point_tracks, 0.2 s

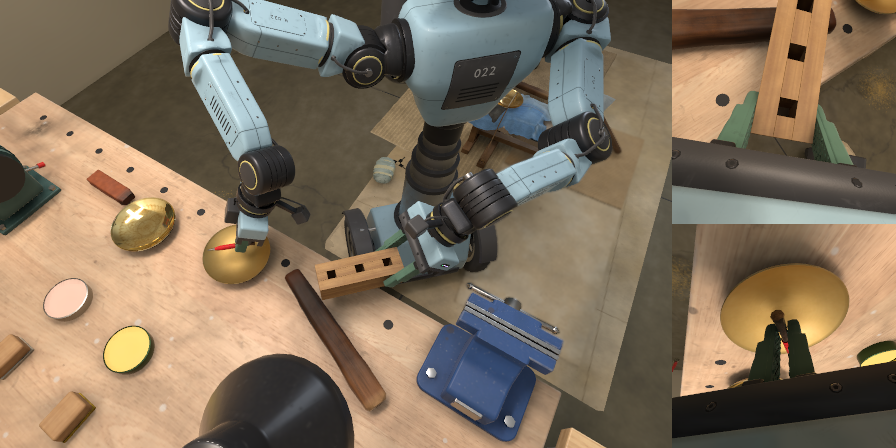R -188 37 772, -37 59 72, 14 80 -59, 10. L 92 76 697, -61 54 58, -22 -82 53, 50. Camera 714, -4 -53 -84
0: (253.4, 203.8, 0.686)
1: (240.2, 235.8, 0.780)
2: (240.1, 248.1, 0.763)
10: (437.8, 229.9, 0.628)
11: (380.8, 248.7, 0.716)
12: (392.1, 282.9, 0.679)

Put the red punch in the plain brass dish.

0: (254.4, 204.6, 0.688)
1: (241.2, 238.3, 0.780)
2: (241.1, 246.8, 0.768)
10: (438.1, 229.7, 0.628)
11: (381.7, 250.7, 0.712)
12: (391.4, 280.1, 0.681)
